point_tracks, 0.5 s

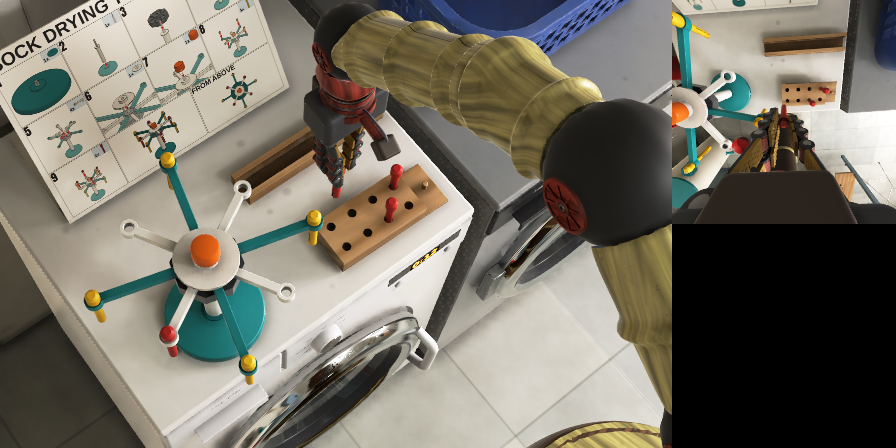R 5 -79 1361, -5 41 91, 80 -53 28, 16. Base. Camera 1496, 5 -41 -91
0: (343.5, 115.4, 1.252)
1: (327.4, 168.9, 1.356)
2: (349.8, 154.7, 1.366)
base: (0.000, 0.000, 0.000)

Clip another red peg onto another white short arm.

0: (232.6, 111.6, 1.184)
1: (225.9, 167.8, 1.289)
2: (247.3, 154.7, 1.297)
